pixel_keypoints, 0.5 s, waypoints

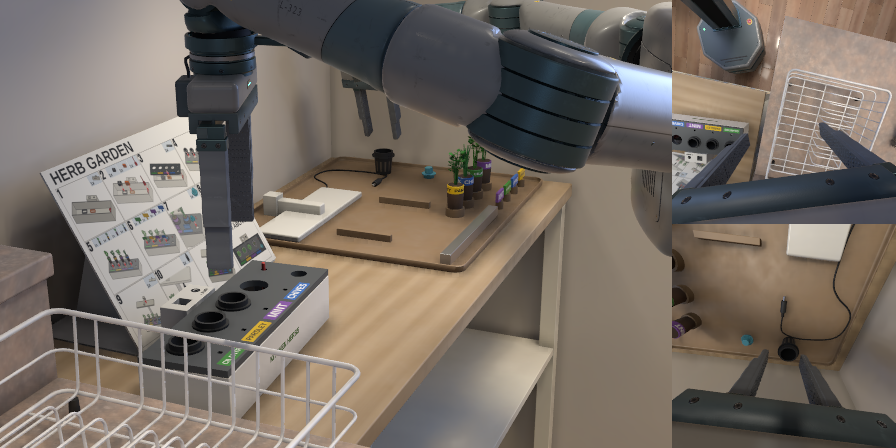R 102 -205 2352, 17 78 60, -90 -13 43, 57. L -106 8 1086, 2 94 33, -7 33 -94, 128. Base. Camera 697, -2 -94 -33

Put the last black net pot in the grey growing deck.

R541297516564367517533362516 L389338500383549500406476500 B500500500
